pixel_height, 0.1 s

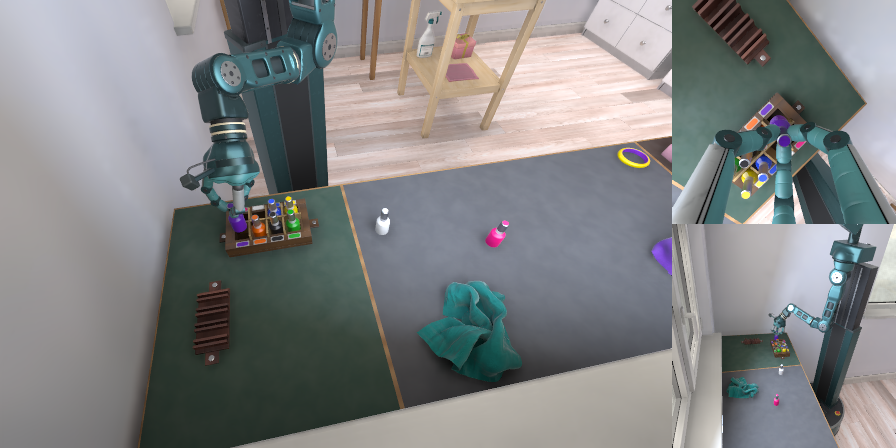R -220 496 411, -24 96 -12, -46 0 89, 10, tips 0 -14 151, 12 7 151, -11 6 151. Base. Camera 622, -1 80 59, 100 1 0

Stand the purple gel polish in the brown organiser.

R232209116498500499507t500525484i473483479m529482476 B500500500
